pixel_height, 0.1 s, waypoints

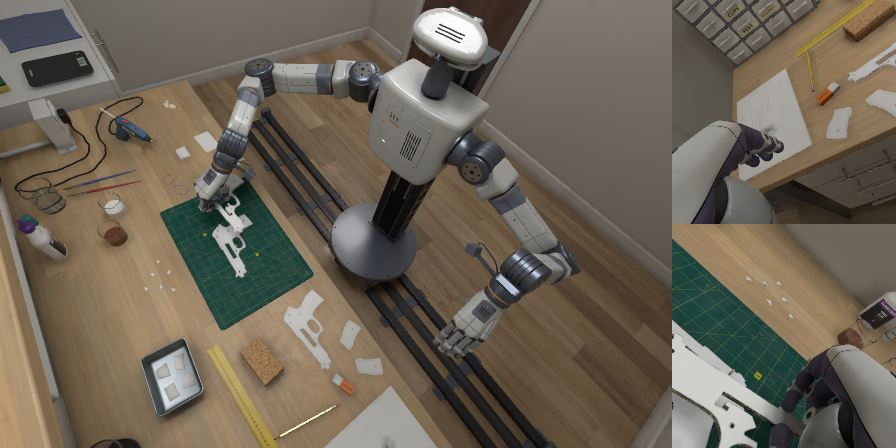R -274 875 588, 1 100 -1, -73 0 -69, 5, tips 18 33 106, 18 60 108, 6 45 63, -10 43 56, -22 42 51. L 372 758 207, 0 100 0, 70 0 71, 96, tips 15 12 123, 21 -106 124, 4 -106 125, -13 -107 122, -28 -104 102. Base. Camera 948, 10 84 53, 99 -12 0

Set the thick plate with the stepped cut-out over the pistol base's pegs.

R217227066496509499496t500504497i501496497m500500500r500499500l501499501 L451325190500500500500 B500500500
